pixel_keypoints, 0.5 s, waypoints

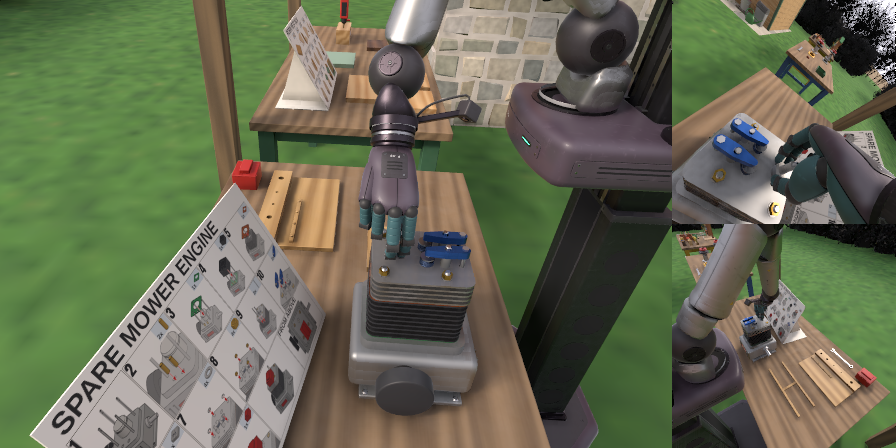R 85 29 634, -3 81 58, -6 58 -81, 15, tips 16 30 124, 23 59 125, 6 60 125, -10 40 63, -21 40 56. Base. Camera 628, 3 -81 -59

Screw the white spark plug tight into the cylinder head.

R567418501564526485551530520t500521493i499493498m500490496r500501494l500501497 B500500500
